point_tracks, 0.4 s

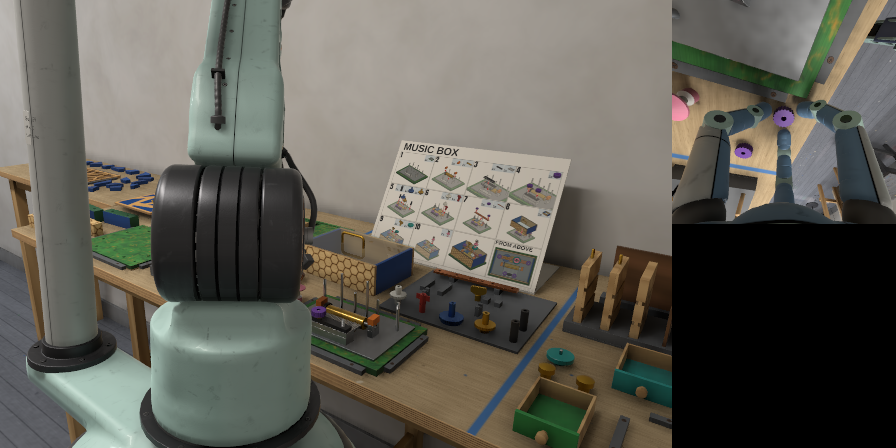R -137 164 957, -1 95 30, -76 19 -62, 34, tips 0 -25 147, 22 12 147, -22 13 147. Base. Camera 466, 1 -95 -30
0: (258.3, 251.2, 0.921)
1: (272.8, 308.1, 0.974)
2: (247.7, 316.9, 0.941)
3: (0.000, -0.025, 0.147)
4: (0.022, 0.012, 0.147)
5: (-0.022, 0.013, 0.147)
base: (0.000, 0.000, 0.000)

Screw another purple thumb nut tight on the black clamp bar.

0: (258.3, 252.9, 0.922)
1: (271.5, 310.1, 0.973)
2: (249.2, 317.9, 0.943)
3: (0.000, -0.020, 0.147)
4: (0.018, 0.010, 0.147)
5: (-0.017, 0.010, 0.147)
